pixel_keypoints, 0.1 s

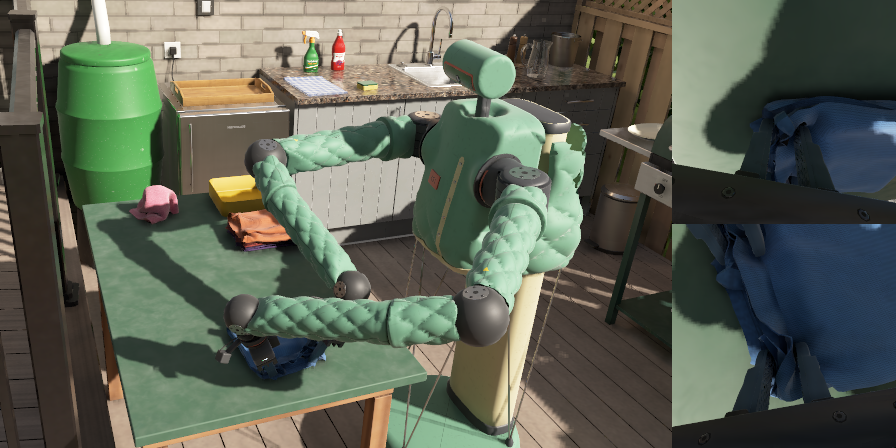R -61 316 1713, -47 79 40, -39 -59 70, 25. L -157 338 1652, 20 68 70, -38 -60 70, 23. Base. Camera 1856, 7 -90 -44

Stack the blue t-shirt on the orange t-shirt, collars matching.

R498639500477698504471681501 L419671500430703500435720504 B500500500
